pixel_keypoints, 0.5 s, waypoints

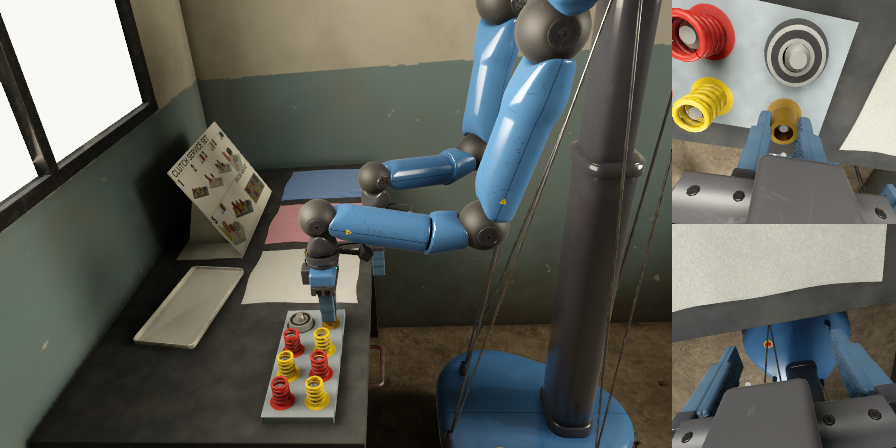R 109 88 1319, 9 87 48, 9 -48 87, 94. L -14 185 1117, 9 88 47, 9 -48 87, 27. Base. Camera 1545, -9 -87 -48

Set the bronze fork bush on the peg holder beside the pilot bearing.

R539488500 L487564505493625503492643508 B500500500
